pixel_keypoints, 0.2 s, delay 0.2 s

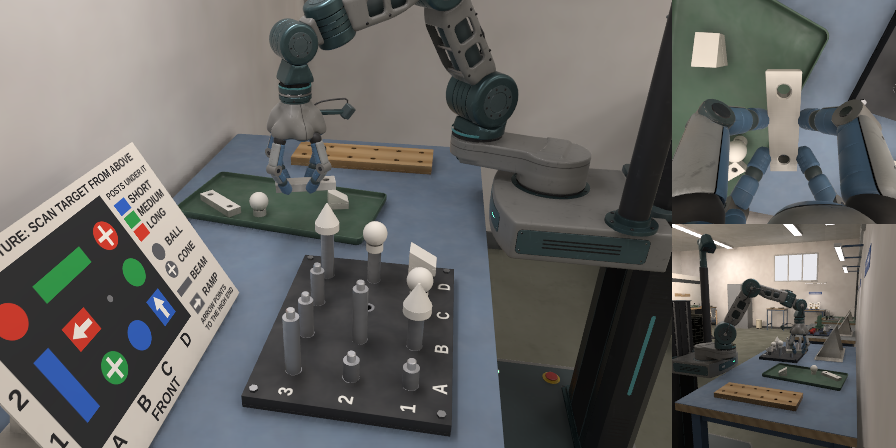R -73 -84 1117, 0 88 47, -61 37 -69, 45, tips 0 -33 157, 32 0 157, 0 32 157, -33 0 157. Base. Camera 571, 0 -88 -47

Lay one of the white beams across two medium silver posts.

R461334398466424405459441402t500511496i484500493m500483493r517500494 B500500500
